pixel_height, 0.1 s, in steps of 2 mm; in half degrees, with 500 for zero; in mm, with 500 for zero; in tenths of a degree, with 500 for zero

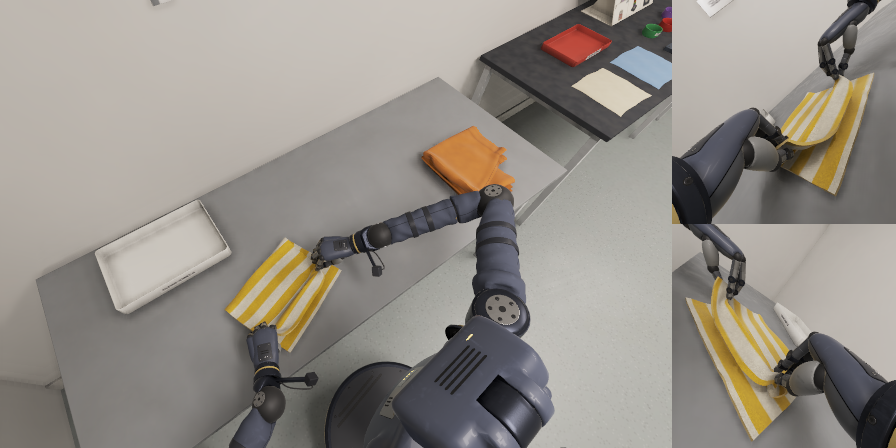R -49 959 425, -44 89 -6, -89 -45 -12, 0, tips 14 40 125, 22 53 126, 1 50 126, -12 47 122, -28 49 109. L -177 958 226, -12 87 48, 20 49 -85, 0, tips 16 -42 124, 21 -53 126, 2 -48 126, -12 -47 122, -28 -48 109. Base. Camera 1817, 0 86 52, 100 0 0

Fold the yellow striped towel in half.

R320266426501497496500t506540477i496474487m504487493r500501500l500501500 L275332426504497501500t505463478i498525488m504512493r500500500l500500500 B500500500
